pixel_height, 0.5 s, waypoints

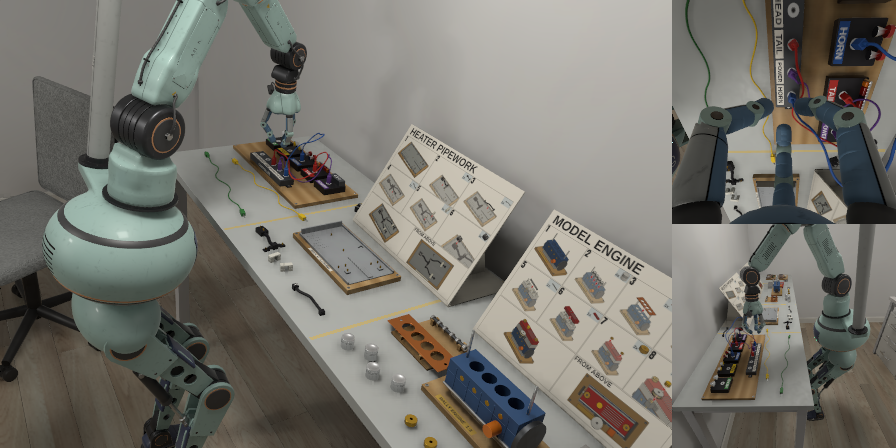R -97 664 1681, -4 100 7, 100 4 -1, 26, tips 0 -21 146, 19 11 147, -18 10 147. Base. Camera 807, 5 48 87, 100 -9 0

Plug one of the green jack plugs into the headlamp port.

R262131150523554525501t500500500i500500500m500500500
